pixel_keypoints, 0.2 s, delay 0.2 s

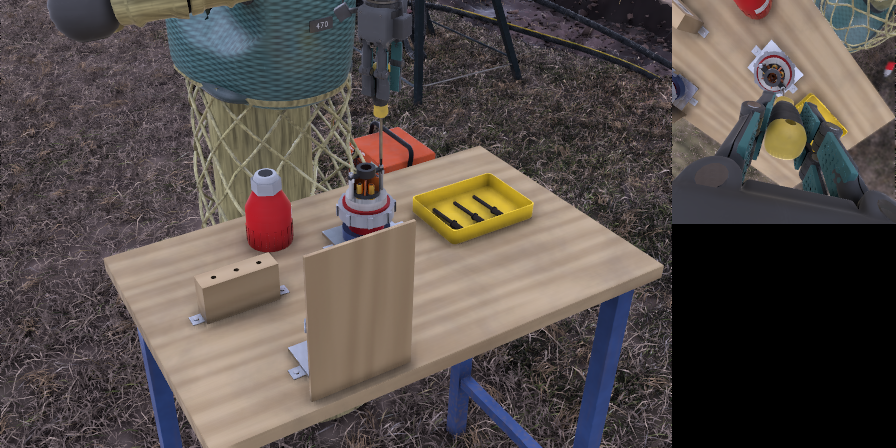R 81 -250 1470, 2 83 56, 53 -48 70, 31. Base. Camera 913, -2 -84 -54

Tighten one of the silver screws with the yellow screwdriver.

R544196502534297509555289494 B500500500
